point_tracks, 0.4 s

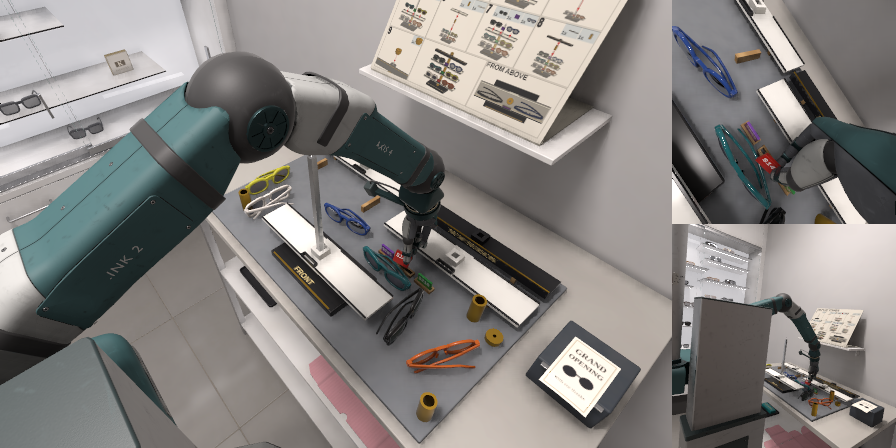R 152 68 817, -19 90 39, 57 -22 79, 0, tips 15 40 124, 16 56 125, 6 44 65. Base. Camera 712, -3 -70 -71
0: (423.9, 202.6, 0.771)
1: (405.8, 257.1, 0.810)
2: (409.9, 254.3, 0.825)
3: (0.015, 0.040, 0.124)
4: (0.016, 0.056, 0.125)
5: (0.006, 0.044, 0.065)
base: (0.000, 0.000, 0.000)

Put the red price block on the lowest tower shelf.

0: (395.3, 205.0, 0.704)
1: (378.7, 259.3, 0.762)
2: (385.0, 255.6, 0.775)
3: (0.015, 0.046, 0.123)
4: (0.017, 0.050, 0.123)
5: (0.006, 0.045, 0.064)
